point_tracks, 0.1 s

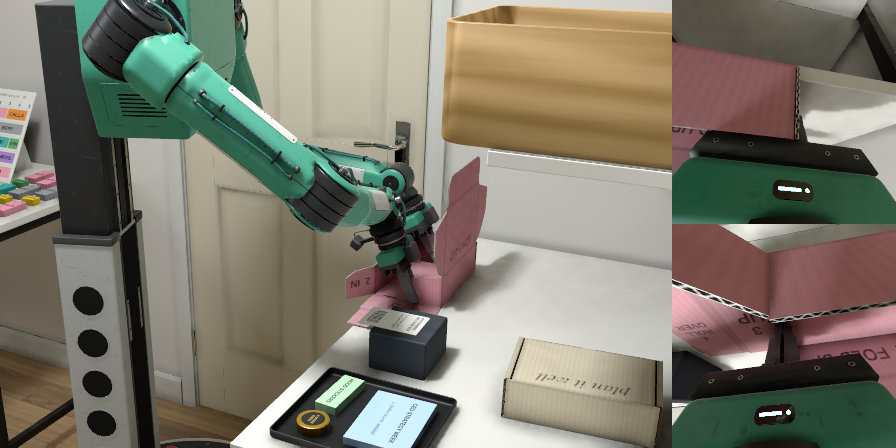R 166 154 1726, 37 91 16, 41 -32 85, 3. L 244 76 1932, 48 87 8, 44 -32 84, 10. Base. Camera 749, 1 -94 -34
0: (392.6, 244.1, 1.707)
1: (411.1, 297.4, 1.717)
2: (414.6, 293.2, 1.736)
10: (413.1, 210.9, 1.922)
11: (439.0, 252.5, 1.945)
12: (434.7, 257.1, 1.919)
base: (0.000, 0.000, 0.000)

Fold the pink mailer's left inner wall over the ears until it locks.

0: (392.2, 251.7, 1.708)
1: (410.6, 304.8, 1.718)
2: (413.7, 301.0, 1.736)
10: (412.6, 222.2, 1.933)
11: (439.4, 263.0, 1.953)
12: (435.5, 267.3, 1.930)
